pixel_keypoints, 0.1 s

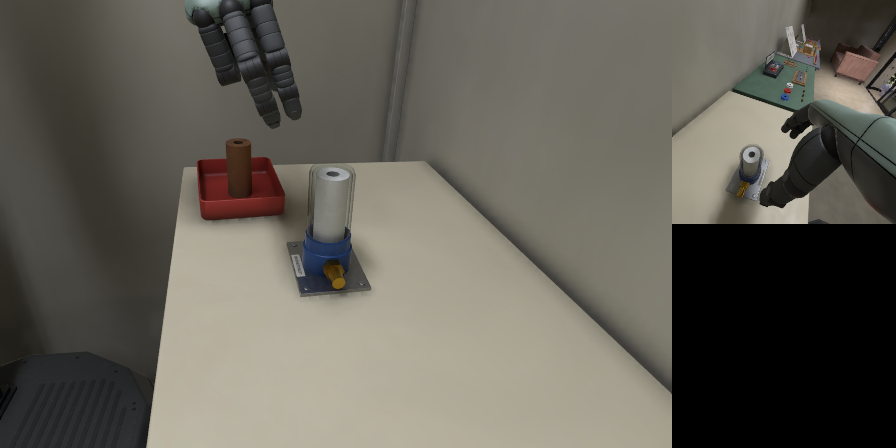R -65 -148 498, 27 80 53, 16 51 -85, 101, tips 20 -4 149, 31 116 150, 8 116 150, -13 48 80. Camera 346, 7 -87 -49

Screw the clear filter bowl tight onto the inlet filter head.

R391131502434279504441320496t500500500i500501500m500500500r500500500
